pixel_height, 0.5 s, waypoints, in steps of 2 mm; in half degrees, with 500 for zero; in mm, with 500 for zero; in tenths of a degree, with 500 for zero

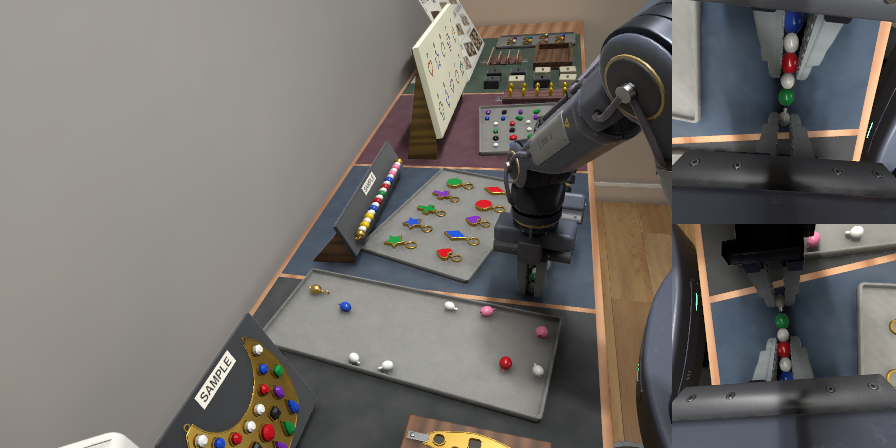R 264 584 732, -27 82 -51, -88 0 47, 15. L 233 584 673, 0 100 0, 88 0 -47, 12. Base. Camera 1440, -7 53 84, 99 14 0

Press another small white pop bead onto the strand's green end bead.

R538261428500500500485 L530284427500499500488 B500500500
